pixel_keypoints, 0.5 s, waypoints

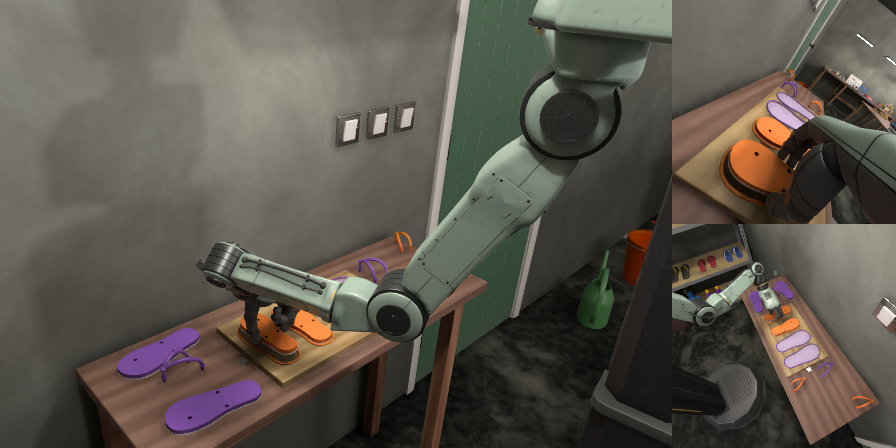R -149 235 1256, -7 87 48, 73 -29 63, 49, tips 19 21 148, 30 90 150, 8 87 149, -14 52 67. Camera 1616, 5 -90 -43

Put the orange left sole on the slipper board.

R435599504424670510443656502t501510499i499494499m500496499r500500500
